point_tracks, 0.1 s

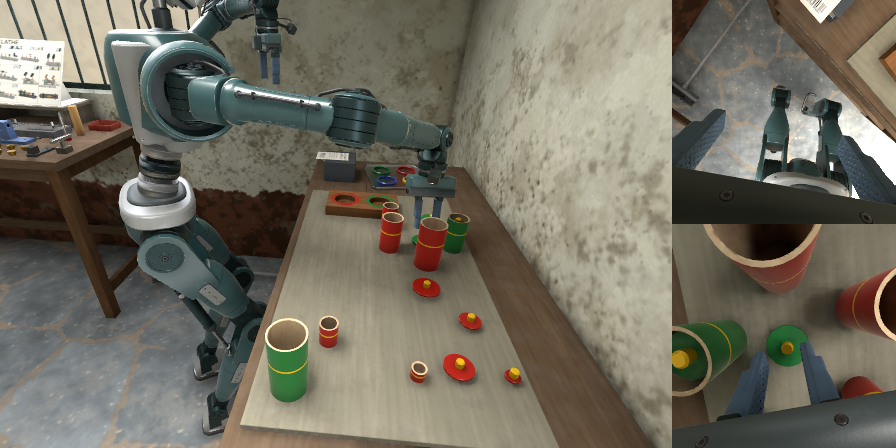R 226 -1 872, -4 96 29, -100 -3 -5, 32. L -205 -455 1073, -4 86 51, 44 47 -76, 110. Base. Camera 1321, 4 -86 -51
0: (430.4, 175.0, 0.836)
1: (434.9, 222.8, 0.873)
2: (414.5, 222.3, 0.870)
10: (266.6, 32.0, 1.013)
11: (275.5, 79.3, 1.024)
12: (263.0, 73.2, 1.123)
base: (0.000, 0.000, 0.000)

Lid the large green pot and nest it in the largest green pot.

0: (429.0, 177.9, 0.842)
1: (433.5, 225.3, 0.878)
2: (413.2, 224.7, 0.876)
10: (266.5, 31.9, 1.013)
11: (275.4, 79.3, 1.024)
12: (263.0, 73.2, 1.123)
